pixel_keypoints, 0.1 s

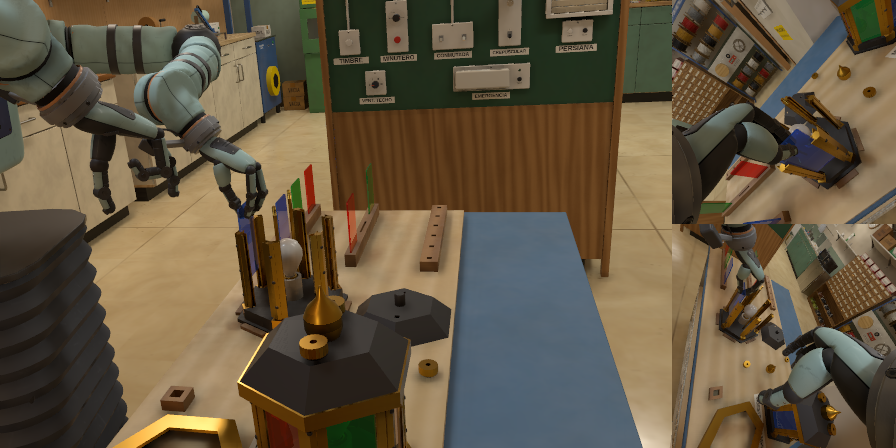R -213 -31 706, 8 93 35, 82 -26 51, 40, tips 13 3 104, 13 75 105, 5 37 62. L -137 -20 971, 13 93 34, -96 3 27, 0, tips 13 -33 104, 18 -44 105, 4 -44 105. Base. Camera 491, -8 -93 -35

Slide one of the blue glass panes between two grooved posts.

R285292500277467498334445501t500500501i500500500m500500500 L396384509404498509416498509t502487495i499509496m500505497
